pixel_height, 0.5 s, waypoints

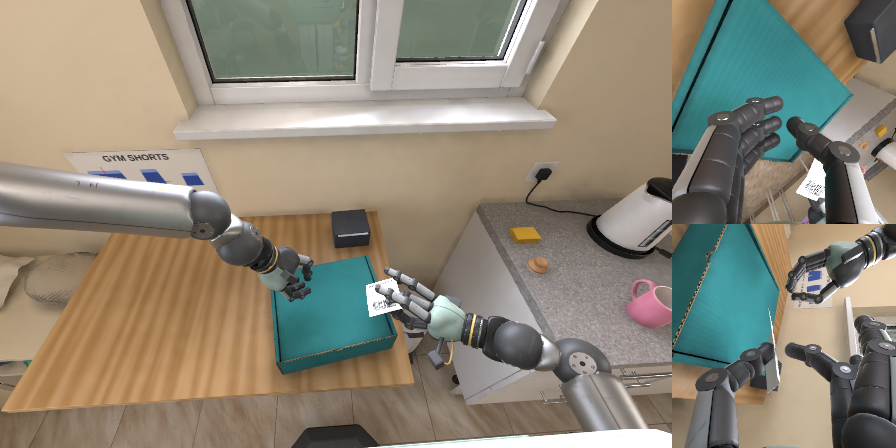R 118 561 266, -85 28 45, -22 -96 17, 9, tips 0 -18 142, 23 78 145, 0 8 141, -23 81 144. L -79 588 339, 37 90 21, 62 -41 67, 4, tips 0 12 145, 23 -10 147, 0 -10 147, -23 -10 146. Base. Camera 771, 0 75 66, 100 0 0

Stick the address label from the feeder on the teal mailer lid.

R370301199493492516491t500512498i500500500m500489498r500500500 L297278186515538491501t500500500i500500500m500500500r500501500 B500500500
